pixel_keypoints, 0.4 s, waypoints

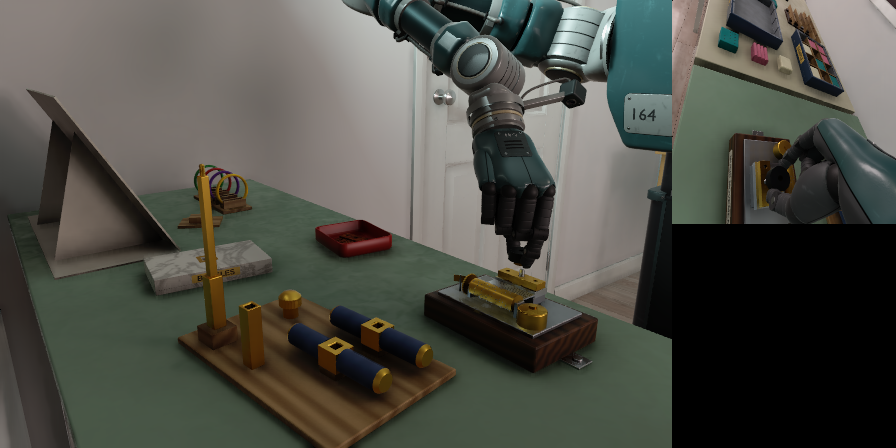R 211 31 609, 2 96 29, 6 28 -96, 12, tips 15 28 124, 16 64 125, 7 45 62, -10 42 56, -22 42 51. Base. Camera 1143, -2 -96 -29

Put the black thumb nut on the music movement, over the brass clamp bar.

R693396505681546496688555514t501518495i502483494m500500501r500500500l501500500
